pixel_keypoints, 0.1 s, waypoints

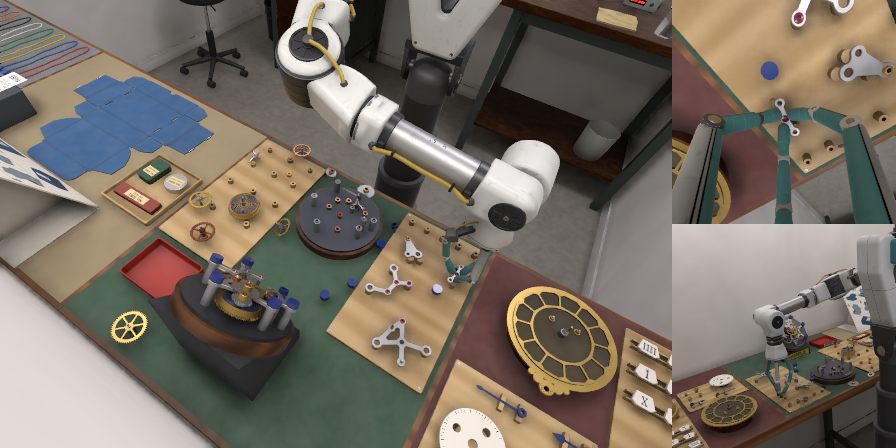R 254 102 772, -8 61 79, 16 -78 61, 9, tips 0 -10 200, 10 6 200, -11 6 200. Camera 1547, 8 -61 -79

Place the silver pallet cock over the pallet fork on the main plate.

R642523501621579503620565498t500501500i501499499m504498500
